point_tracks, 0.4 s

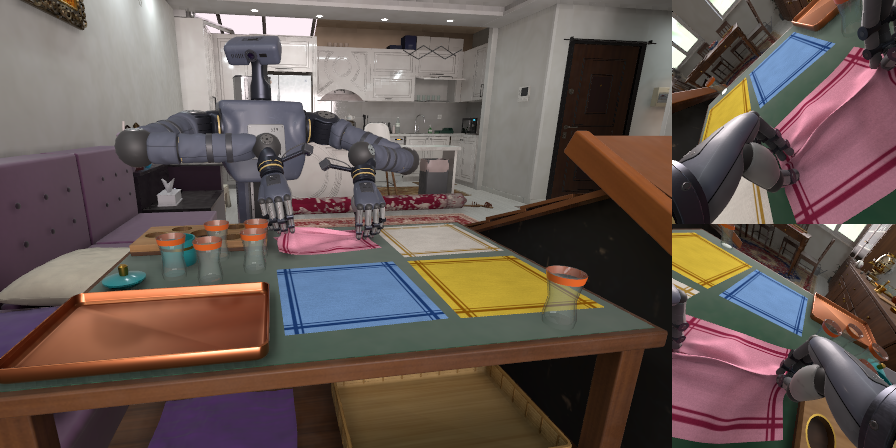R -112 8 906, 20 95 25, 13 23 -96, 0, tips 14 45 122, 19 56 125, 3 52 124, -13 50 122, -28 52 109. L 63 26 954, -2 97 24, -13 -24 96, 18, tips 14 -16 125, 21 -50 125, 4 -49 125, -13 -49 122, -28 -54 109. Base. Camera 286, 0 -97 -26
0: (277.4, 178.0, 0.876)
1: (288.9, 225.1, 0.916)
2: (289.0, 227.1, 0.896)
3: (0.014, 0.045, 0.122)
4: (0.019, 0.056, 0.125)
5: (0.003, 0.052, 0.124)
6: (-0.013, 0.050, 0.122)
7: (-0.028, 0.052, 0.109)
10: (361.6, 186.8, 0.925)
11: (358.3, 231.3, 0.972)
12: (361.2, 235.3, 0.935)
13: (0.014, -0.016, 0.125)
14: (0.021, -0.050, 0.125)
15: (0.004, -0.049, 0.125)
16: (-0.013, -0.049, 0.122)
17: (-0.028, -0.054, 0.109)
base: (0.000, 0.000, 0.000)

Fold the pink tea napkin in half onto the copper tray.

0: (277.5, 178.2, 0.876)
1: (289.0, 225.4, 0.915)
2: (289.1, 227.4, 0.896)
3: (0.020, 0.076, 0.104)
4: (0.020, 0.034, 0.115)
5: (0.004, 0.045, 0.120)
6: (-0.013, 0.051, 0.122)
7: (-0.028, 0.053, 0.109)
10: (361.7, 188.3, 0.926)
11: (359.1, 233.7, 0.964)
12: (360.6, 235.8, 0.945)
13: (0.020, -0.066, 0.106)
14: (0.019, -0.027, 0.114)
15: (0.005, -0.038, 0.118)
16: (-0.013, -0.047, 0.121)
17: (-0.028, -0.049, 0.109)
